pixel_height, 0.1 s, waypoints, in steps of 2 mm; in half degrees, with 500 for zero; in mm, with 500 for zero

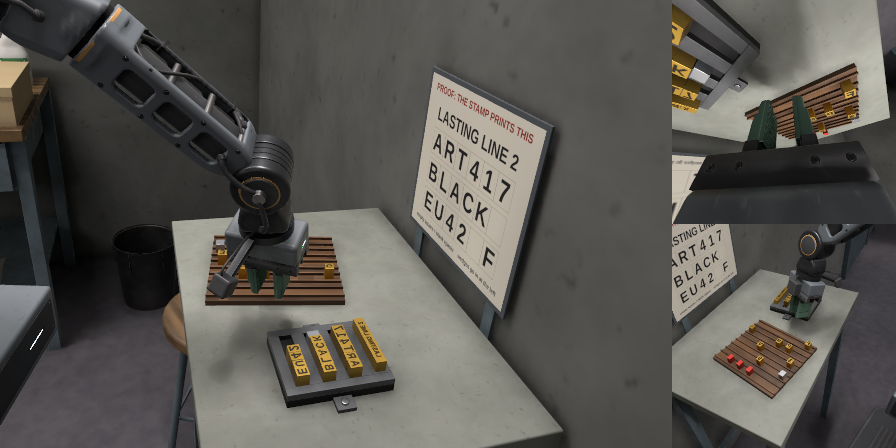R -56 437 671, 4 96 28, -97 -3 24, 23. Camera 1369, 4 45 89, 100 -8 0

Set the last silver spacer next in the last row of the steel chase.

R258262466496537498500
